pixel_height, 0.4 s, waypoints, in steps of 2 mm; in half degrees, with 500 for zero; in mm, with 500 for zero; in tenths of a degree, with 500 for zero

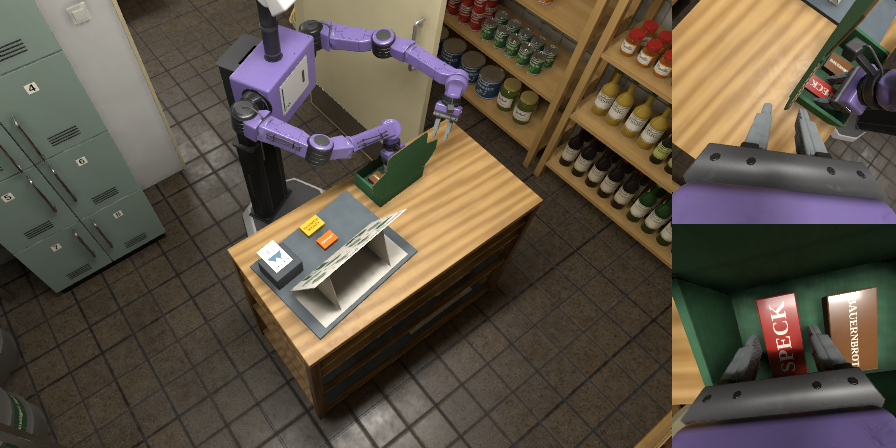R 219 1698 1322, 19 96 -22, -76 0 -65, 67. L 375 1520 1355, -21 87 -45, -91 0 42, 34. Base. Camera 2583, -2 85 53, 100 2 0

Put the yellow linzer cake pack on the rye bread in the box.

R396159479500502500500 L439134531 B500500500
